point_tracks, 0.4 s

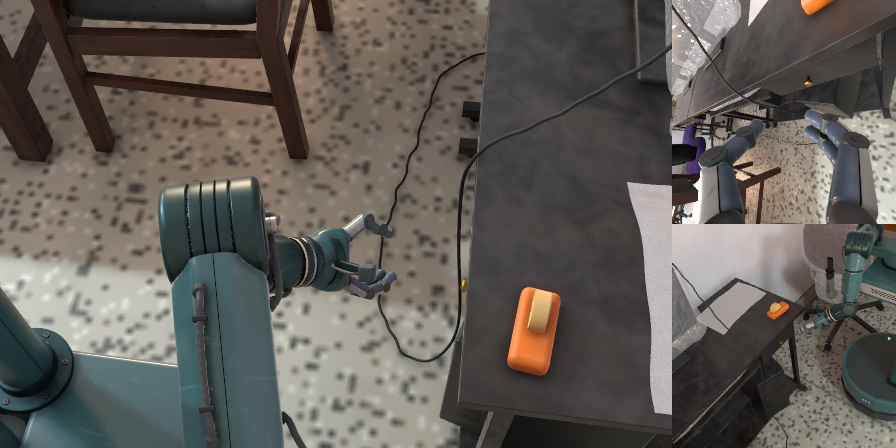R 62 39 1123, 75 -4 66, -5 99 12, 41, tips 0 -28 122, 10 28 123, -10 28 123. Camera 1138, -3 -52 -85
0: (311.6, 259.8, 1.044)
1: (384.6, 230.0, 1.120)
2: (381.9, 277.1, 1.127)
3: (0.000, -0.028, 0.122)
4: (0.010, 0.028, 0.123)
5: (-0.010, 0.028, 0.123)

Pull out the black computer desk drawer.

0: (358.5, 262.6, 1.103)
1: (431.7, 251.3, 1.175)
2: (416.4, 293.6, 1.185)
